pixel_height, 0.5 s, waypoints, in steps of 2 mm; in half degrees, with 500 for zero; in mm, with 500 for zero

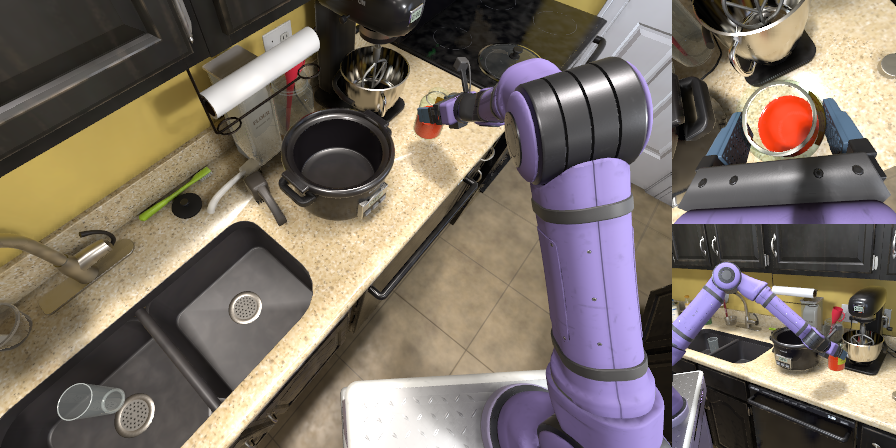R 271 613 692, -40 62 67, 86 1 51, 81. Camera 1708, 0 88 48, 100 0 0

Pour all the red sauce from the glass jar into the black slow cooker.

R427079597513475495490
